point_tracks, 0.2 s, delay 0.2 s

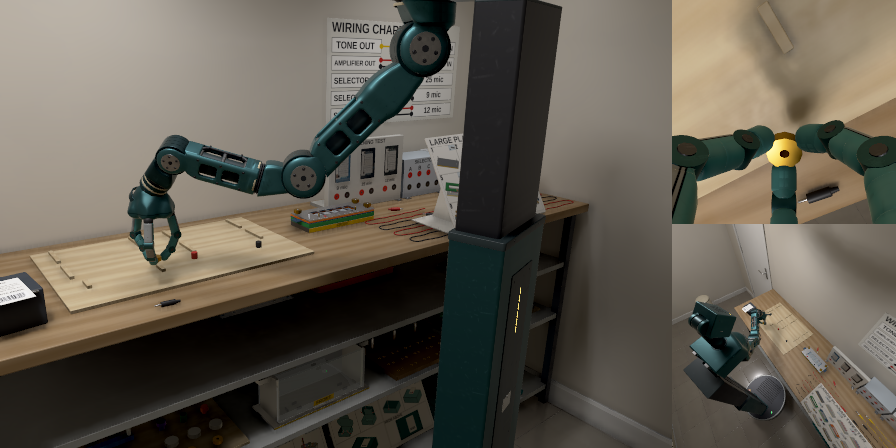R -399 70 1220, -3 96 29, 92 14 -38, 19, tips 0 -17 152, 16 9 152, -16 9 152. Base. Camera 503, 2 -96 -29
0: (150.3, 202.1, 1.185)
1: (147.3, 253.2, 1.227)
2: (161.2, 256.0, 1.213)
3: (0.000, -0.017, 0.152)
4: (0.016, 0.009, 0.152)
5: (-0.016, 0.009, 0.152)
base: (0.000, 0.000, 0.000)

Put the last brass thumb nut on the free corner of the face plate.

0: (191.2, 184.6, 1.263)
1: (190.7, 233.5, 1.305)
2: (197.7, 235.4, 1.292)
3: (0.000, -0.007, 0.147)
4: (0.004, 0.002, 0.146)
5: (-0.003, 0.002, 0.145)
